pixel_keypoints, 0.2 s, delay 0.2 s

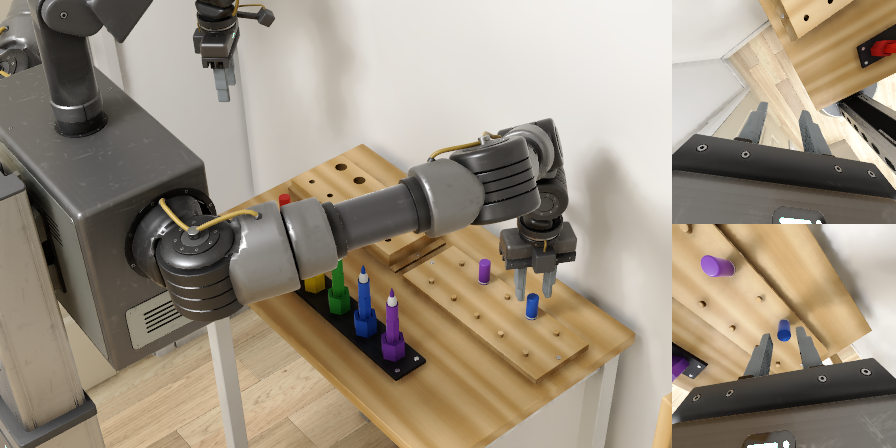R 319 107 1809, 5 77 64, 99 -12 8, 34. L -198 -248 2024, 5 77 64, -11 64 -76, 45. Base. Camera 1316, -5 -77 -64

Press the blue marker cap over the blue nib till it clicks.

R699537511 L383207500 B500500500
